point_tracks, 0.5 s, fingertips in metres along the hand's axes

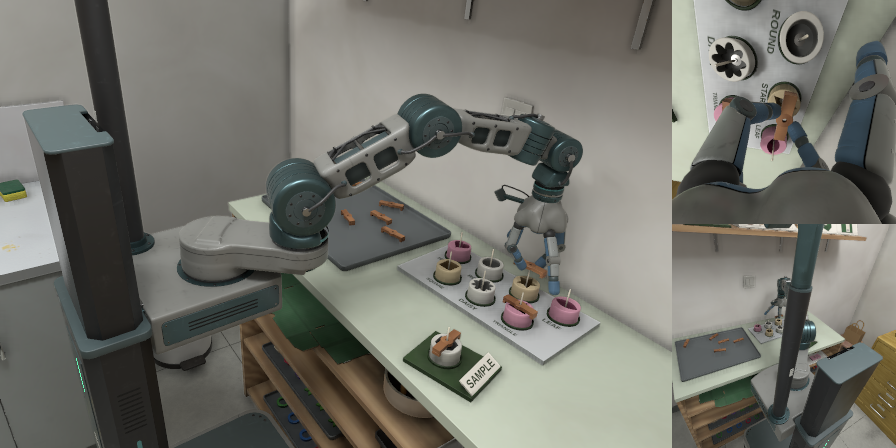R 429 85 1181, -3 88 47, 99 -2 10, 19, tips 0 -18 158, 112 0 147, 0 20 158, -111 0 148. Base. Camera 713, 3 -88 -47
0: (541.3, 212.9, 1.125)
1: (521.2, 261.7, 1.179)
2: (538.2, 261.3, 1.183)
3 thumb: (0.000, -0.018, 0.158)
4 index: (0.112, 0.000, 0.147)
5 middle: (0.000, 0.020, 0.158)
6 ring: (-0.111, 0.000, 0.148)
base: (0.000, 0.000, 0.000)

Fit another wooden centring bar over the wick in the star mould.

0: (537.9, 226.8, 1.140)
1: (521.4, 274.3, 1.195)
2: (531.9, 274.1, 1.197)
3 thumb: (0.000, -0.016, 0.157)
4 index: (0.112, 0.000, 0.148)
5 middle: (0.000, 0.017, 0.157)
6 ring: (-0.112, 0.000, 0.148)
